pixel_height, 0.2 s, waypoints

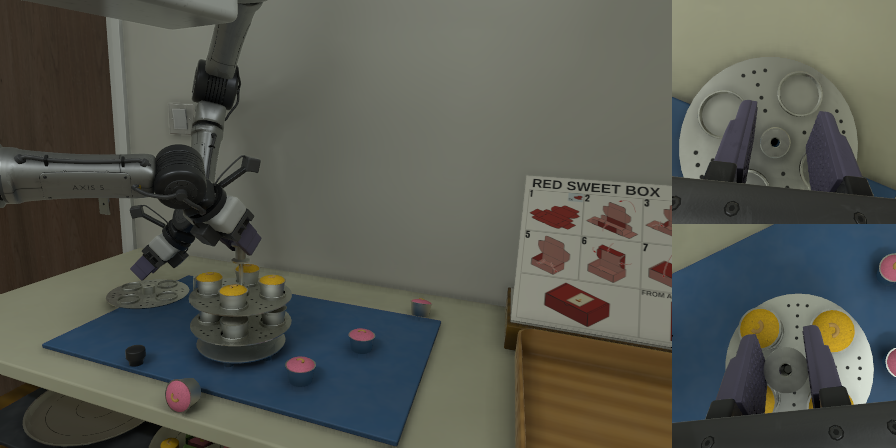R -155 217 778, 41 71 57, 81 0 -58, 31. L -425 354 1009, -71 71 6, 10 0 100, 41. Base. Camera 426, 1 23 97, 100 -4 0

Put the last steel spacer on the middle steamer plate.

R242249193500500500496 L145272060 B500500500
